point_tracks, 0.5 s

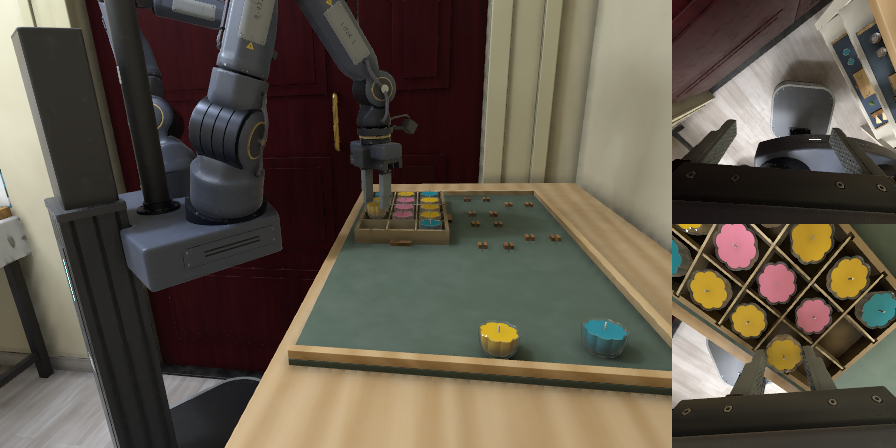R 85 -50 903, 5 95 32, 56 24 -79, 43. L -233 -315 1190, 5 95 32, 63 22 -74, 110. Base. Camera 1166, -5 -95 -32
0: (374.0, 141.6, 0.864)
1: (366.1, 196.4, 0.928)
2: (385.2, 202.2, 0.878)
10: (245.6, 62.9, 1.152)
11: (262.6, 109.6, 1.142)
12: (239.7, 108.7, 1.239)
base: (0.000, 0.000, 0.000)

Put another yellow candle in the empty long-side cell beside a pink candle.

0: (374.5, 151.9, 0.871)
1: (364.8, 205.0, 0.940)
2: (387.4, 212.5, 0.880)
10: (245.6, 62.9, 1.152)
11: (262.7, 109.6, 1.142)
12: (239.7, 108.7, 1.239)
